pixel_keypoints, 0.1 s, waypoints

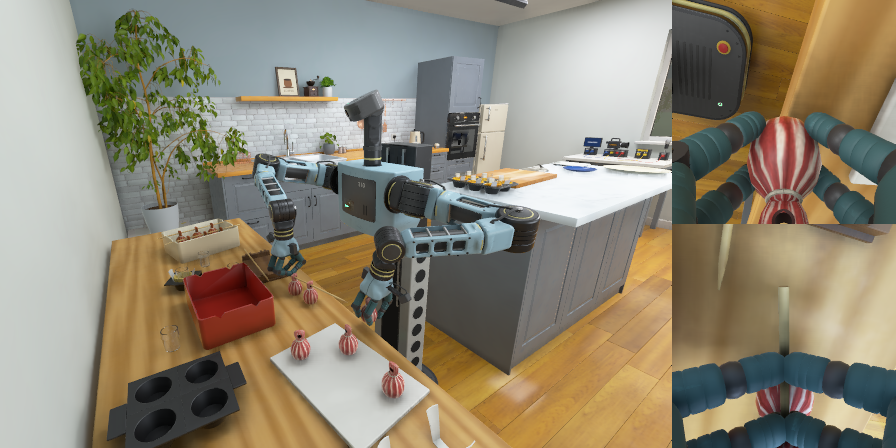R -156 168 1044, 4 95 31, 70 -24 67, 0, tips 19 -5 109, 19 6 109, -19 6 109, -19 -5 108. L 89 238 856, -16 86 48, -70 25 -67, 22, tips 19 19 130, 19 -18 131, -19 -22 131, -19 21 131. Base. Camera 540, -2 -95 -32

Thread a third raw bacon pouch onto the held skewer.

R448524500449578500454574500t500508495i500486486m500487488r500514485 L534585497521641503528634492t500494498i500511496m500512496r500487496 B501500500
